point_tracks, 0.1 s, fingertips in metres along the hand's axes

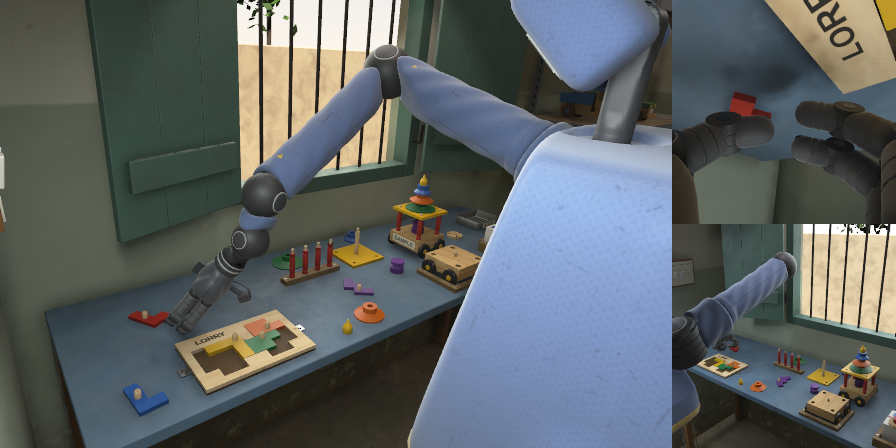R -344 206 995, -66 66 36, -8 41 -91, 14, tips 0 -19 159, 15 18 160, -15 17 160. Camera 619, 5 -93 -36
0: (210.2, 282.5, 0.952)
1: (183.1, 311.2, 1.010)
2: (177.0, 320.4, 0.979)
3 thumb: (0.000, -0.019, 0.159)
4 index: (0.015, 0.018, 0.160)
5 middle: (-0.015, 0.017, 0.160)

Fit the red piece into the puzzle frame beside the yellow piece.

0: (196.3, 276.3, 0.959)
1: (174.7, 308.9, 1.018)
2: (166.7, 316.4, 0.987)
3 thumb: (0.000, -0.020, 0.159)
4 index: (0.015, 0.018, 0.161)
